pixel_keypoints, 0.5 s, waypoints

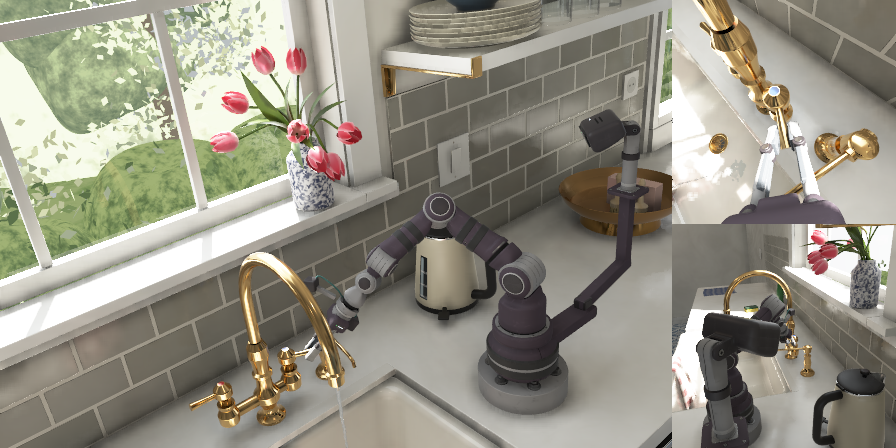R -47 248 1259, -57 75 34, -12 -48 87, 11. Camera 867, -13 -90 -42

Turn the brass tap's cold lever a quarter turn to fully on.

R509636477472699488476689485
